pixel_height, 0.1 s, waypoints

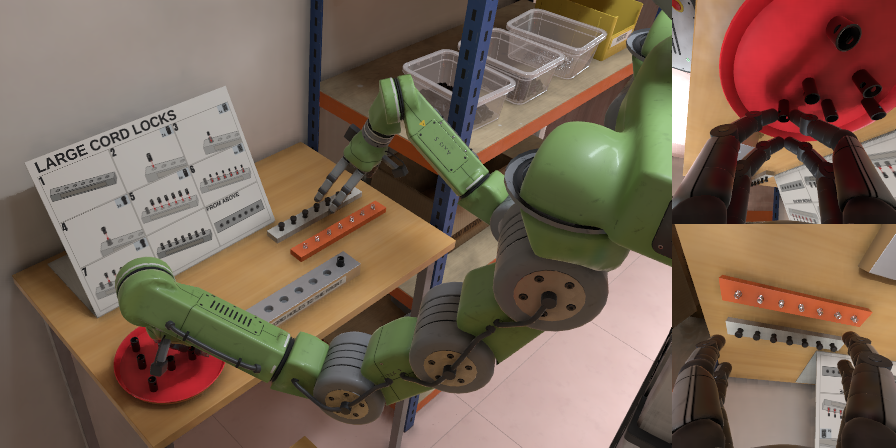R 57 838 1144, -33 92 21, -53 0 -85, 126, tips 18 -74 147, 18 74 147, -18 74 147, -18 -74 147. L -203 904 775, 10 89 44, -98 0 22, 10, tips 18 12 147, 18 -14 147, -18 -6 147, -18 7 147. Base. Camera 943, 3 64 77, 100 -4 0

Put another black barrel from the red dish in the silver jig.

R345183105499500499500 L192337040500500500490t500488495i500518492m500516491r500485491 B499500500
